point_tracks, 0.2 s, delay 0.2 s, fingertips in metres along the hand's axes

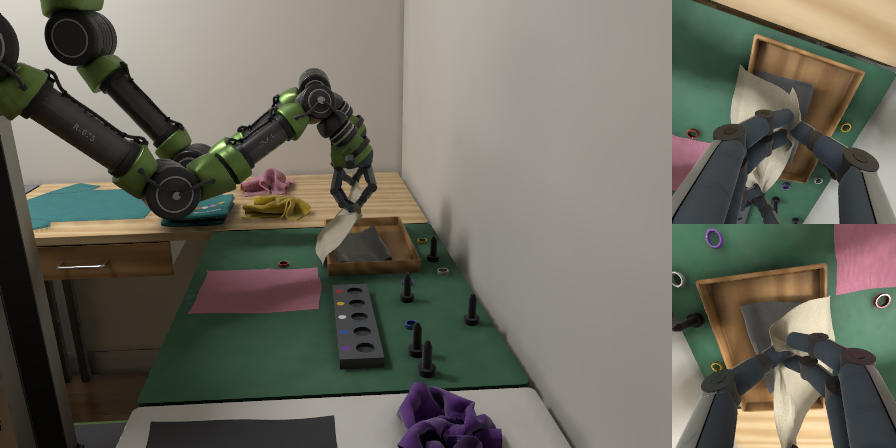R 42 -42 1254, 7 94 33, -100 7 0, 0, tips 0 -6 144, 12 11 144, -12 5 147. L 34 -111 1383, 7 94 33, 97 -14 21, 0, tips 0 14 144, 12 0 145, -12 0 146. Base. Camera 509, -2 -94 -33
0: (350.6, 150.1, 1.215)
1: (358.5, 203.4, 1.254)
2: (349.5, 204.1, 1.254)
3 thumb: (0.000, -0.006, 0.144)
4 index: (0.012, 0.011, 0.144)
5 middle: (-0.012, 0.005, 0.147)
10: (346.2, 128.0, 1.343)
11: (353.2, 176.7, 1.385)
12: (345.2, 177.7, 1.381)
13 thumb: (0.000, 0.014, 0.144)
14 index: (0.012, 0.000, 0.145)
15 middle: (-0.012, 0.000, 0.146)
base: (0.000, 0.000, 0.000)

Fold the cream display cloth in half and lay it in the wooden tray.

0: (364.6, 155.2, 1.220)
1: (372.2, 208.1, 1.259)
2: (363.1, 208.8, 1.259)
3 thumb: (0.000, 0.003, 0.139)
4 index: (0.012, 0.010, 0.144)
5 middle: (-0.012, -0.007, 0.141)
10: (358.9, 132.5, 1.349)
11: (365.7, 180.9, 1.391)
12: (357.8, 182.0, 1.387)
13 thumb: (0.000, 0.005, 0.140)
14 index: (0.012, 0.007, 0.142)
15 middle: (-0.012, 0.007, 0.142)
